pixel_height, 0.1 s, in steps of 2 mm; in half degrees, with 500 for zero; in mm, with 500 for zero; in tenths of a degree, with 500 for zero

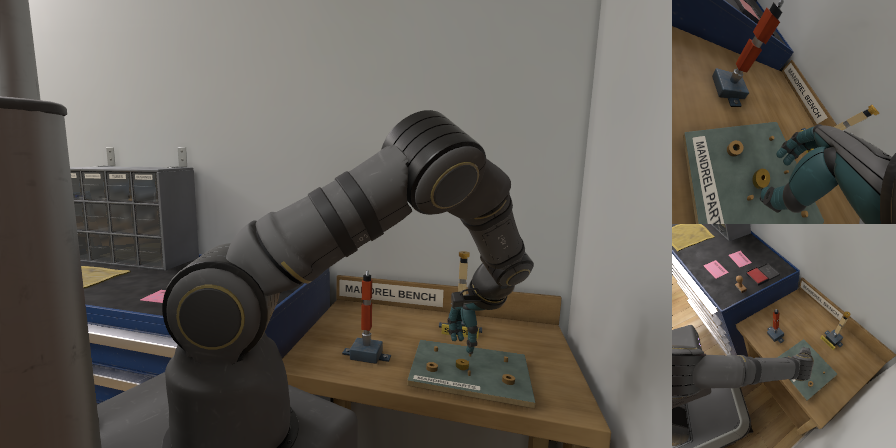R 246 362 745, 0 100 0, -14 0 99, 39, tips 12 14 104, 20 65 105, 5 65 105. Base. Camera 1217, 0 17 99, 100 0 0

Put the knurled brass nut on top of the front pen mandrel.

R462344424500468500501t500501500i500500500m500500500
